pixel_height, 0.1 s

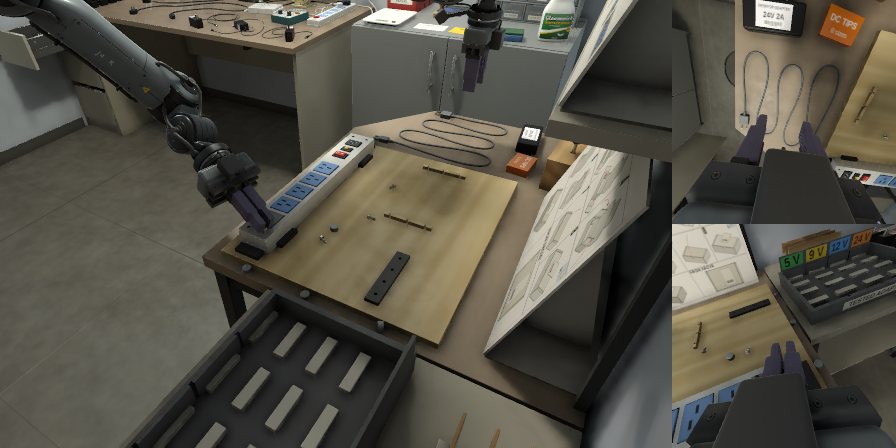R -135 458 581, 63 44 -64, -72 0 -70, 8. L 298 388 983, 0 100 0, -51 0 -86, 47. Base. Camera 531, -2 63 78, 100 3 0

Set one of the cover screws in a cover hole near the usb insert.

R262221073500500500492 L472080143 B500500500
